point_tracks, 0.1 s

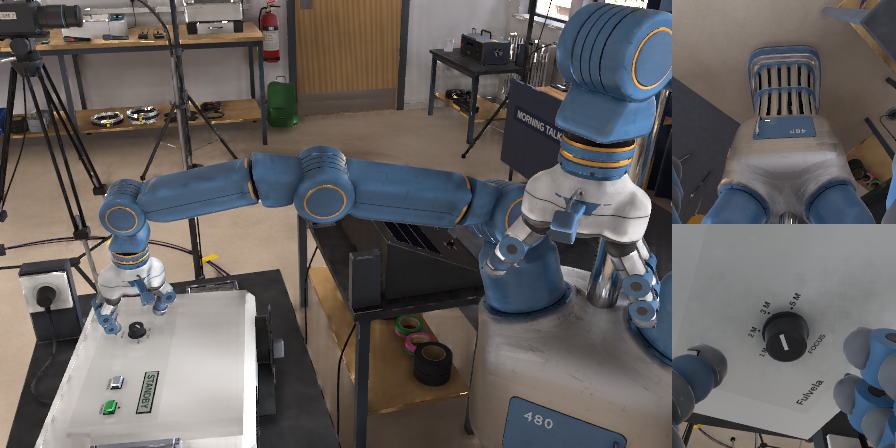R -353 155 1058, -11 83 54, -85 20 -48, 58, tips 0 -41 116, 15 39 117, -15 39 117. L 227 53 586, 0 89 46, -86 -23 45, 115, tips 0 72 116, 15 -71 117, -15 -71 117. Camera 1658, 0 -89 -46
0: (129.5, 256.4, 0.993)
1: (156.6, 305.0, 1.077)
2: (111.7, 317.0, 1.040)
3: (0.000, -0.041, 0.116)
4: (0.015, 0.039, 0.117)
5: (-0.015, 0.039, 0.117)
10: (592.3, 162.5, 0.531)
11: (499.9, 259.7, 0.616)
12: (643.3, 297.4, 0.556)
13: (0.000, 0.072, 0.116)
14: (0.015, -0.071, 0.117)
15: (-0.015, -0.071, 0.117)

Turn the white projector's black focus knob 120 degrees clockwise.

0: (129.3, 240.1, 0.975)
1: (157.6, 290.6, 1.060)
2: (110.5, 302.7, 1.021)
3: (0.000, -0.042, 0.116)
4: (0.015, 0.041, 0.117)
5: (-0.015, 0.040, 0.117)
10: (592.5, 162.4, 0.531)
11: (500.0, 259.7, 0.616)
12: (643.5, 297.4, 0.556)
